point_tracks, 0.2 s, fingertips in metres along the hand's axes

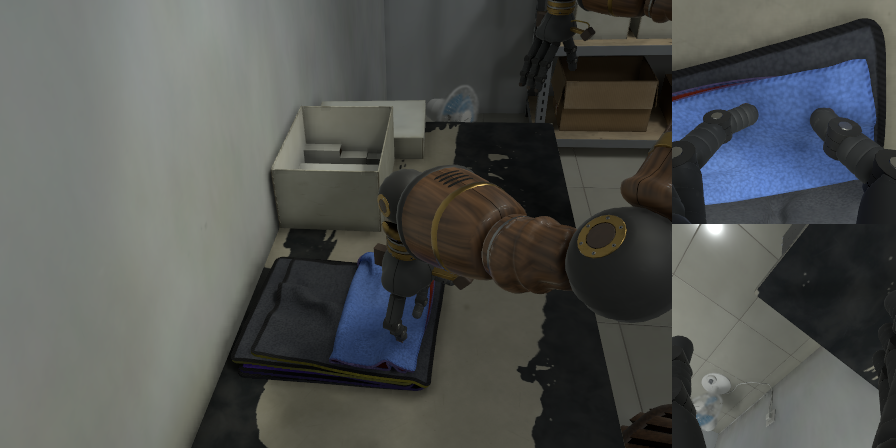R 509 -355 1488, 8 81 58, -81 39 -43, 126, tips 0 -75 145, 23 74 147, 0 74 147, -23 74 147. L 114 150 980, 9 80 60, -54 54 -65, 36, tips 0 28 145, 23 -103 129, 0 -26 146, -23 -101 131. Camera 1511, -8 -81 -58
0: (557.7, 21.6, 1.418)
1: (571.4, 63.6, 1.519)
2: (530.0, 81.3, 1.456)
3 thumb: (0.000, -0.075, 0.145)
4 index: (0.023, 0.074, 0.147)
5 middle: (0.000, 0.074, 0.147)
6 ring: (-0.023, 0.074, 0.147)
10: (407.2, 261.0, 0.908)
11: (400.1, 331.5, 0.962)
12: (416.7, 308.3, 0.998)
13 thumb: (0.000, 0.028, 0.145)
14 index: (0.023, -0.103, 0.129)
15 middle: (0.000, -0.026, 0.146)
16 ring: (-0.023, -0.101, 0.131)

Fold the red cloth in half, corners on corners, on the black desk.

0: (557.8, 21.7, 1.417)
1: (571.4, 63.6, 1.519)
2: (530.0, 81.4, 1.456)
10: (409.4, 260.3, 0.914)
11: (404.5, 331.0, 0.967)
12: (416.0, 306.8, 1.006)
13 thumb: (0.000, 0.027, 0.145)
16 ring: (-0.023, -0.103, 0.128)
